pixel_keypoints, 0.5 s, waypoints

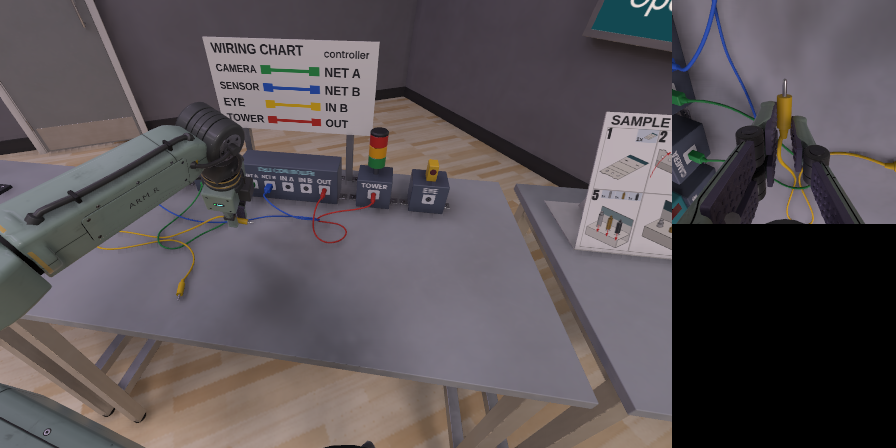R -216 -15 647, -16 45 88, -8 88 -47, 11. Base. Camera 504, 0 -76 -65

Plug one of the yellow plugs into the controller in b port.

R430420560433463546437473559 B500500500
